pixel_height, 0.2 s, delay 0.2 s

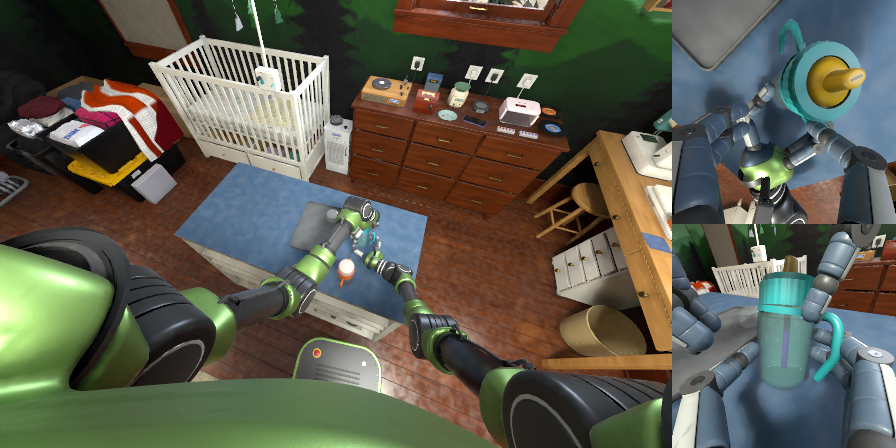R 122 887 493, -29 16 94, 95 1 30, 54, tips 0 -35 145, 12 38 145, -12 35 146. L 121 839 481, -5 100 -7, 84 8 53, 62, tips 0 33 144, 12 -46 147, -12 -46 146. Base. Camera 945, 0 84 54, 100 0 0

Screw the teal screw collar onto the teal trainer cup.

R362241048499502498446t500536491i500463493m500466492 L362234101502480503519t500516501i500500500m500500500 B500500500
